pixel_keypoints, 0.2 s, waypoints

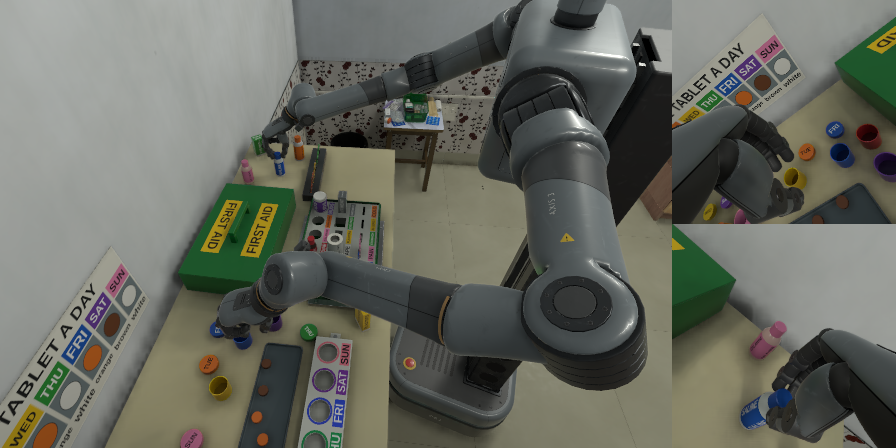R -197 -235 1255, 2 69 73, -100 -4 7, 16, tips 17 29 124, 25 62 125, 6 61 125, -13 41 67. L -159 192 704, 3 69 73, 100 5 -8, 29, tips 17 -24 124, 26 -70 125, 6 -69 125, -13 -40 66. Base. Camera 833, -2 -69 -73

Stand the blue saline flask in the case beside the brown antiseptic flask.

R436347500444395501438394500t501502499i500498499m500496500r500500500 L401597500427652500404649500t500500500i500500500r500500500 B500500500
